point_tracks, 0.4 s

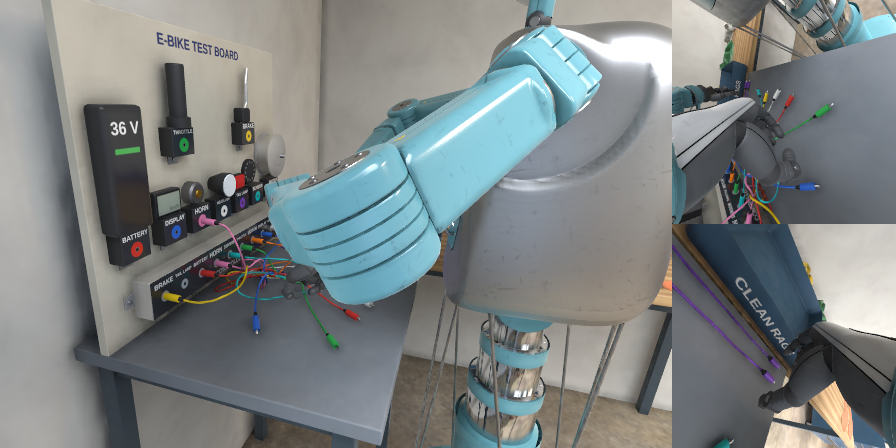R 127 46 1054, 28 95 15, 39 -26 88, 49, tips 15 3 124, 15 91 125, 6 43 74. L -63 131 698, -42 81 41, -68 2 -73, 11, tips 18 -28 107, 17 -66 108, 6 -43 74. Base. Camera 429, 4 -95 -30
0: (369.9, 197.8, 1.036)
1: (377.9, 243.8, 1.024)
2: (385.1, 236.2, 1.085)
3: (0.015, 0.003, 0.124)
4: (0.015, 0.091, 0.125)
5: (0.006, 0.043, 0.074)
10: (327.5, 243.3, 0.649)
11: (293.8, 296.9, 0.687)
12: (306.8, 294.2, 0.710)
13: (0.018, -0.028, 0.107)
14: (0.017, -0.066, 0.108)
15: (0.006, -0.043, 0.074)
base: (0.000, 0.000, 0.000)

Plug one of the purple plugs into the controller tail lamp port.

0: (369.9, 197.8, 1.036)
1: (378.0, 243.8, 1.024)
2: (385.1, 236.2, 1.085)
3: (0.016, 0.003, 0.124)
5: (0.006, 0.044, 0.075)
10: (327.5, 243.3, 0.649)
11: (293.7, 296.9, 0.687)
12: (306.8, 294.1, 0.710)
14: (0.018, -0.066, 0.107)
15: (0.006, -0.043, 0.073)
base: (-0.019, -0.001, 0.025)
